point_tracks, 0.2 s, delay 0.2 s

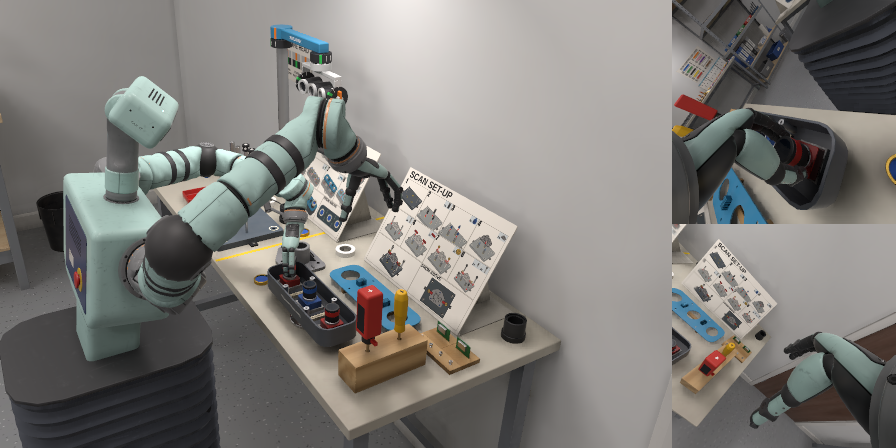R 56 -24 1107, -1 89 46, 87 -22 45, 81, tips 13 -10 103, 18 89 104, 3 90 105. L -121 111 1654, -2 88 47, 0 -47 88, 43, tips 13 -11 104, 18 -67 106, 4 -67 105. Base. Camera 1746, 1 -89 -46
0: (370.4, 143.9, 1.051)
1: (342.6, 215.4, 1.084)
2: (391.7, 203.3, 1.129)
3: (0.013, -0.010, 0.103)
4: (0.018, 0.089, 0.104)
5: (0.003, 0.090, 0.105)
10: (287.8, 224.8, 1.598)
11: (289.2, 259.4, 1.682)
12: (287.6, 272.3, 1.626)
13: (0.013, -0.011, 0.104)
14: (0.018, -0.067, 0.106)
15: (0.004, -0.067, 0.105)
base: (0.000, 0.000, 0.000)

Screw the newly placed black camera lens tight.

0: (370.4, 144.0, 1.051)
1: (342.6, 215.5, 1.084)
2: (391.7, 203.4, 1.129)
10: (287.8, 224.6, 1.600)
11: (280.2, 261.3, 1.674)
12: (296.9, 270.3, 1.635)
13: (0.013, -0.011, 0.105)
